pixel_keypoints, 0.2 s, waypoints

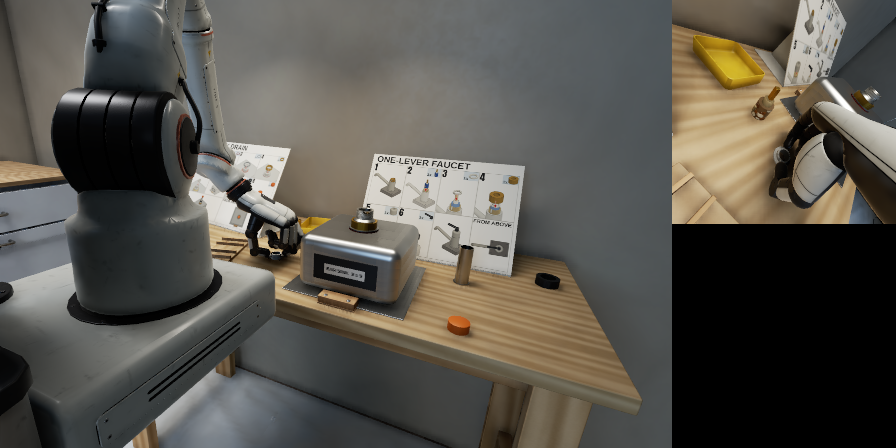R -157 90 904, -1 96 29, 99 -3 12, 14, tips 24 40 154, 25 91 156, 9 61 102, -14 57 91, -30 55 82. Base. Camera 1181, 5 -95 -29

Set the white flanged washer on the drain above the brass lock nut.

R439481498437546499444545497t500503499i500496499m500500495r500500496l501501496 B500500500
